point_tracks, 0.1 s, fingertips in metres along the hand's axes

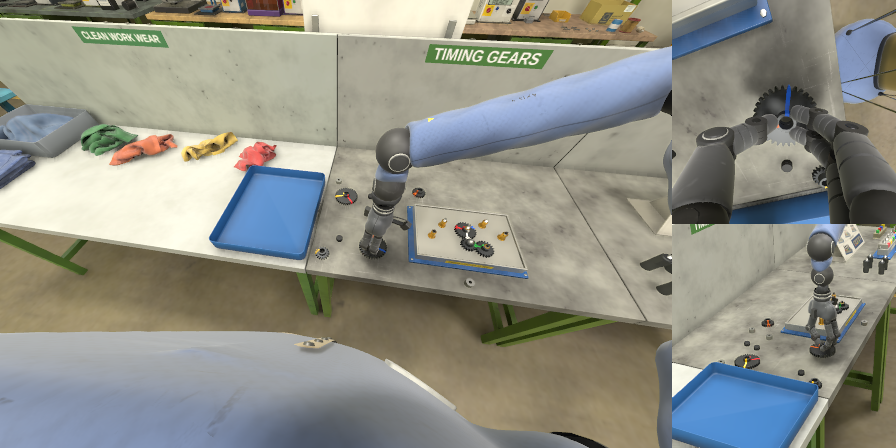R 129 60 755, 1 58 81, -50 71 -50, 15, tips 0 -19 176, 15 18 177, -15 19 178. Base. Camera 706, 0 -58 -81
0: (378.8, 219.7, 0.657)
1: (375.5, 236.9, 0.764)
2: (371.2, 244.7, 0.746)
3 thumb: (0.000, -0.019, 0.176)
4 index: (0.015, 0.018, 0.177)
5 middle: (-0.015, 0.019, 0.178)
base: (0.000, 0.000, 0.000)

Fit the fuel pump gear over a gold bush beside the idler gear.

0: (391.6, 210.3, 0.631)
1: (385.8, 231.4, 0.734)
2: (382.5, 235.4, 0.725)
3 thumb: (0.000, 0.009, 0.161)
4 index: (0.015, -0.005, 0.168)
5 middle: (-0.015, -0.006, 0.168)
